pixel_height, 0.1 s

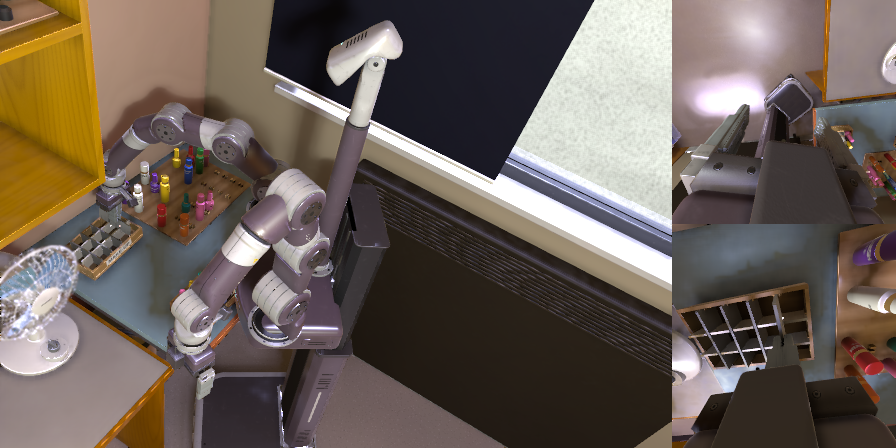R -424 1319 1241, -4 100 2, 44 0 90, 3. L -80 1071 594, -1 100 -1, -68 0 73, 94. Base. Camera 1426, 15 69 71, 98 -21 0

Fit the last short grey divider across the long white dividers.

R114215107500499501497 L188372355 B500500500
